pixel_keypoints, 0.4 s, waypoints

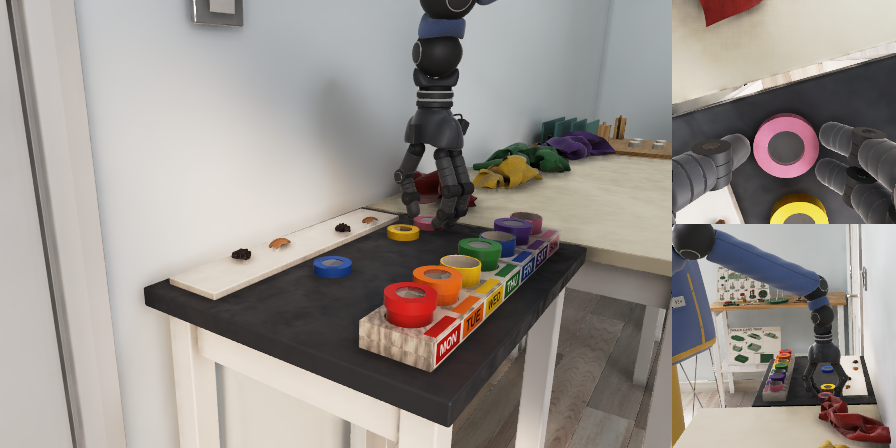R 161 -22 957, -1 96 28, 58 23 -78, 51, tips 0 -38 176, 15 36 178, -15 36 178. Camera 274, 1 -96 -28

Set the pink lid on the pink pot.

R595381501581478492601488510t500503500i500496500m500496500
